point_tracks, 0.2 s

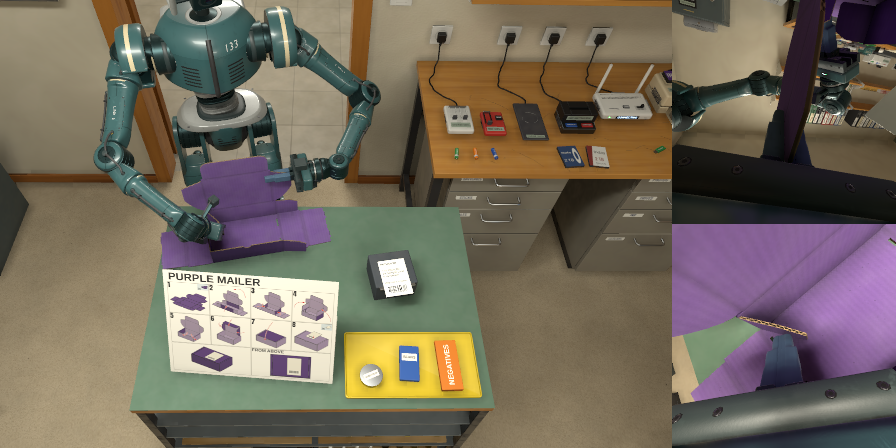R -367 12 1640, 7 2 100, 96 26 -8, 0. L -196 -135 1586, -97 16 -15, 22 78 -58, 2. Base. Camera 2269, 2 -59 -81
0: (199.6, 226.6, 1.520)
1: (209.3, 226.2, 1.640)
2: (215.6, 227.9, 1.639)
10: (308.1, 170.1, 1.605)
11: (268.0, 179.2, 1.580)
12: (266.9, 173.5, 1.593)
base: (0.000, 0.000, 0.000)

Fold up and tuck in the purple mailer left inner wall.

0: (180.7, 228.0, 1.521)
1: (201.1, 228.8, 1.638)
2: (206.8, 230.3, 1.632)
10: (307.9, 172.3, 1.613)
11: (268.0, 181.1, 1.588)
12: (266.9, 176.0, 1.599)
